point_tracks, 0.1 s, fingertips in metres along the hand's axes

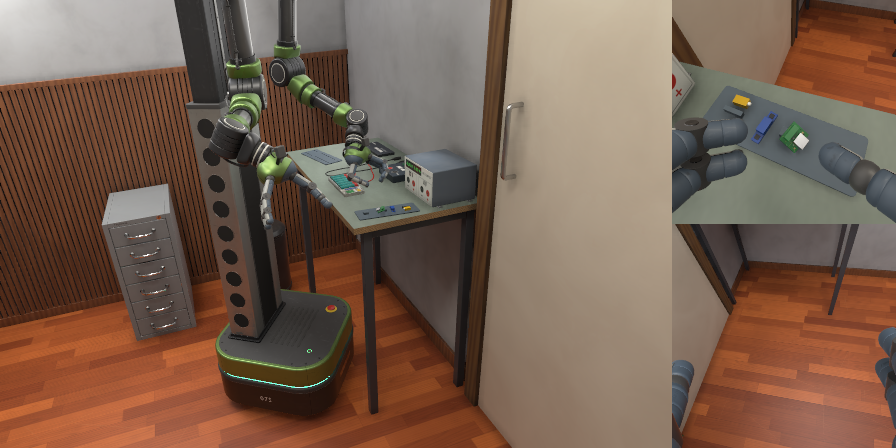R -84 -28 1066, 45 84 -31, -84 28 -46, 126, tips 0 -75 146, 12 74 147, -12 74 147. L 127 -130 1544, 51 82 -27, -83 37 -42, 45, tips 0 31 130, 12 -31 132, -12 -31 132. Base. Camera 648, -6 -90 -43
0: (274.3, 166.7, 1.103)
1: (325.0, 201.8, 1.100)
2: (266.7, 219.6, 1.032)
3 thumb: (0.000, -0.075, 0.146)
4 index: (0.012, 0.074, 0.147)
5 middle: (-0.012, 0.074, 0.147)
10: (355.4, 152.7, 1.576)
11: (366.7, 185.5, 1.530)
12: (382.8, 178.7, 1.557)
13 thumb: (0.000, 0.031, 0.130)
14 index: (0.012, -0.031, 0.132)
15 middle: (-0.012, -0.031, 0.132)
base: (0.000, 0.000, 0.000)

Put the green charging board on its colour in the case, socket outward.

0: (274.1, 166.7, 1.103)
1: (324.8, 201.7, 1.100)
2: (266.6, 219.6, 1.032)
10: (355.2, 153.0, 1.576)
11: (367.0, 185.5, 1.530)
12: (382.4, 179.1, 1.556)
13 thumb: (0.000, 0.030, 0.129)
14 index: (0.012, -0.032, 0.132)
15 middle: (-0.012, -0.032, 0.132)
